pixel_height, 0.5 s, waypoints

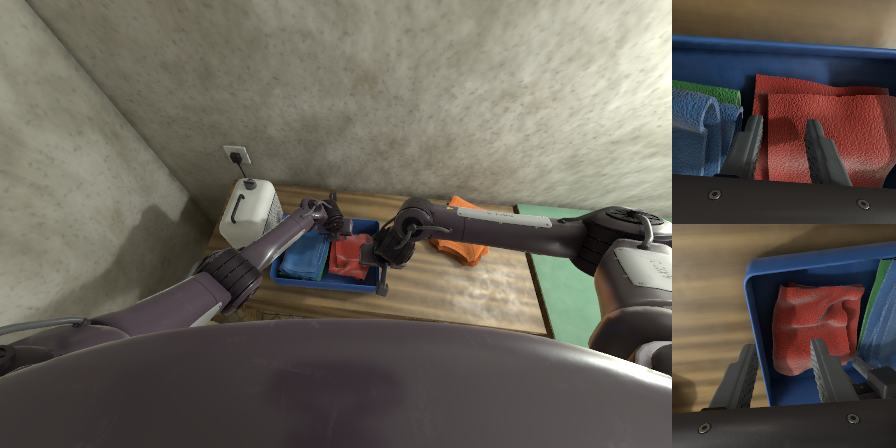R 109 683 260, -7 98 18, -99 -9 10, 42. L 12 816 416, 16 97 16, 98 -14 -13, 34. Base. Head 0 60. Camera 855, 0 87 50, 100 0 0

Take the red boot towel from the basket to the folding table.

R373262171 L339236030 B500500500 E500500
